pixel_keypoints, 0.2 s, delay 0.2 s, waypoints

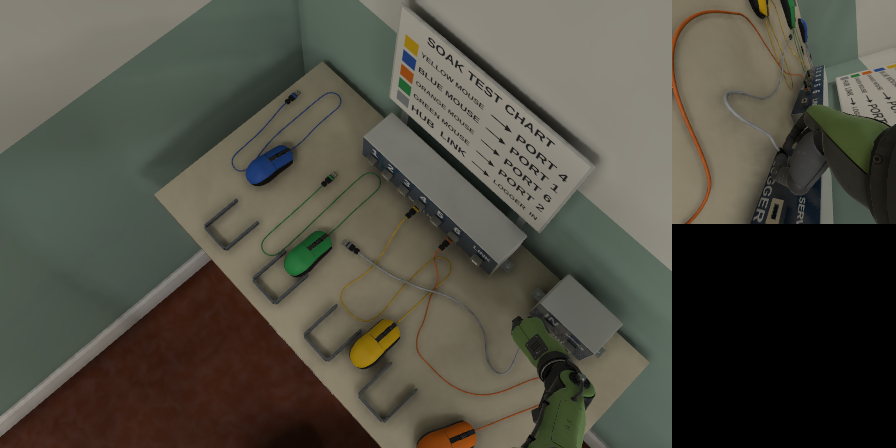R 410 221 1340, 45 -7 89, -66 -70 28, 2, tips 21 35 107, 18 58 108, 6 46 62, -10 43 56. Base. Camera 1376, -1 -35 -94

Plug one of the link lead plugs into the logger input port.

R689679500702663501697655500t500499500i500501500m500500500r500499500 B500500500
